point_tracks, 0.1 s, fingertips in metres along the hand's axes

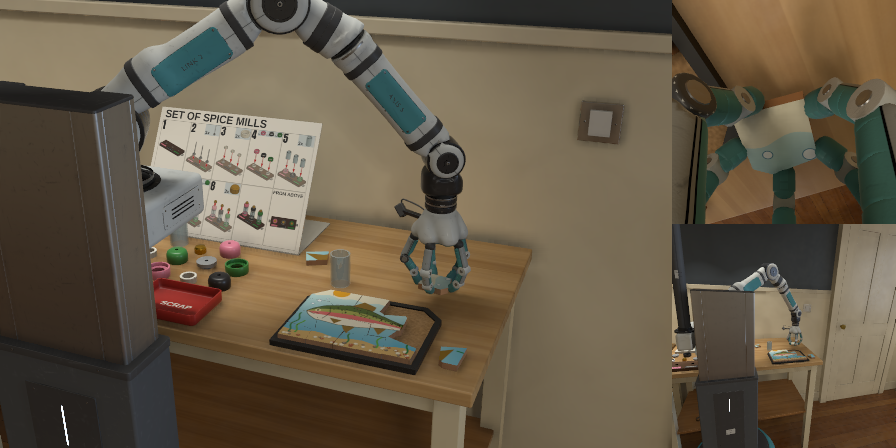R 197 107 1575, 1 92 40, 99 6 -16, 52, tips 0 -35 146, 31 -9 146, 18 25 146, -21 29 146, -33 -11 147. Base. Camera 781, -1 -92 -40
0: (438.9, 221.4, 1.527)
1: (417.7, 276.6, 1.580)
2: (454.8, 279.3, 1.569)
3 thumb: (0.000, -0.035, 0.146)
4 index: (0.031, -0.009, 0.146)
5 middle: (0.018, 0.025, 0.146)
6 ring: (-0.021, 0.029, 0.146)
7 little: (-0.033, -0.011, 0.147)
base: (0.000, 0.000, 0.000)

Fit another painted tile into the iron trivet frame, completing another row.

0: (429.4, 224.3, 1.514)
1: (413.3, 277.8, 1.576)
2: (440.0, 285.0, 1.548)
3 thumb: (0.000, -0.026, 0.144)
4 index: (0.020, -0.009, 0.142)
5 middle: (0.011, 0.018, 0.142)
6 ring: (-0.015, 0.017, 0.142)
7 little: (-0.020, -0.006, 0.142)
